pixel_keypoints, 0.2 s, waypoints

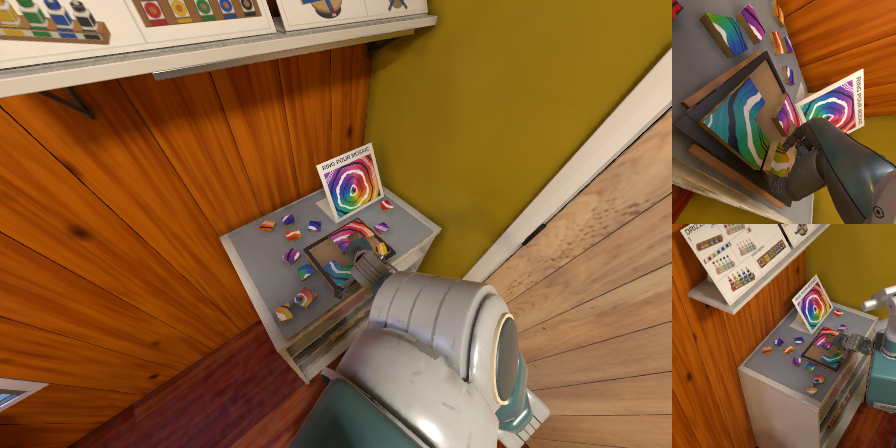R 92 119 753, 41 34 84, -55 -65 53, 24, tips 15 20 125, 15 73 126, 7 45 62, -10 43 56, -22 41 51. Base. Head -53 49. Camera 1557, 0 -65 -76

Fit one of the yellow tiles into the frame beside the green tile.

R514539507528556511523547500t500509498i501492498m500499501r500500500l500500500 B500500500 E500499
